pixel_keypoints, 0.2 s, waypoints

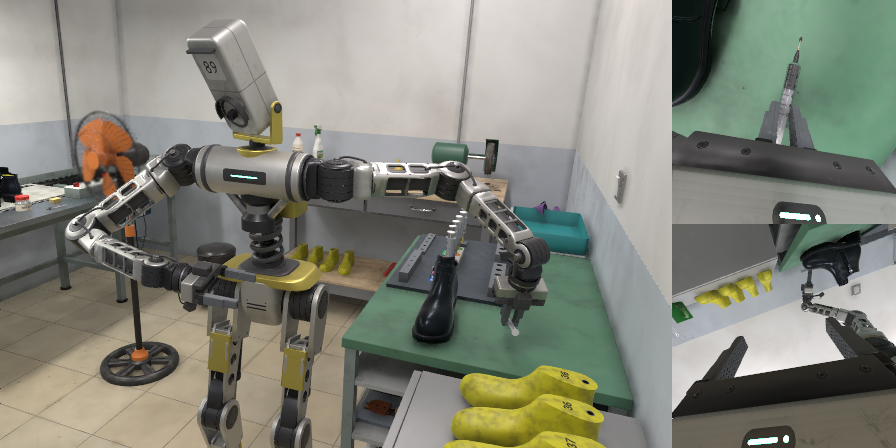R -211 148 1158, 98 17 -12, 18 -37 91, 110. L 422 233 1247, -3 81 58, 100 6 -3, 16. Base. Camera 624, 4 -96 -28

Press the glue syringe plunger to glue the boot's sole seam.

R356581501395619500415577500 L702605498691658502680659496 B500500500
